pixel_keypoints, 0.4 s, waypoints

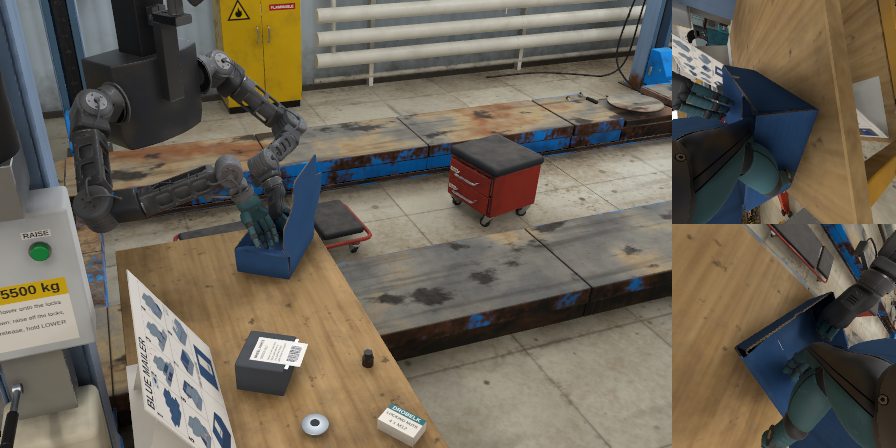R -202 53 1795, 37 92 -14, 20 7 98, 82, tips 15 -1 124, 22 99 125, 4 94 126, -13 94 122. L -121 10 2021, 73 60 33, 27 -69 67, 4, tips 18 -43 122, 21 -63 125, 5 -61 124, -13 -57 121. Base. Camera 1879, 1 -86 -51

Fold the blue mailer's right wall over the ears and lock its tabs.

R411469500419527498431529502t500499500i500498500m500501500r500501500 L431470504461502501460507504t501477487i499518493m500505498r500502499 B500500500
